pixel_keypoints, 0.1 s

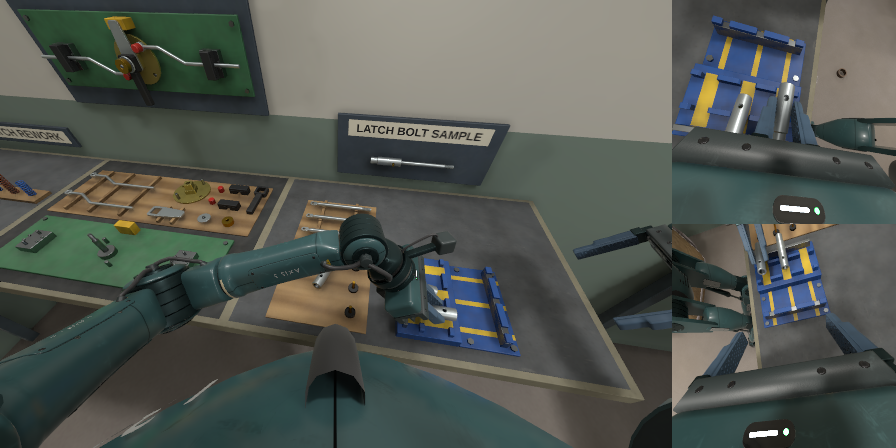R 404 90 385, -69 41 60, 17 -71 69, 110. L 173 149 446, 66 60 45, -17 70 -69, 21. Base. Camera 494, 0 -70 -72

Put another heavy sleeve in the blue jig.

R877548499 L565576504601635520601619488 B500500500
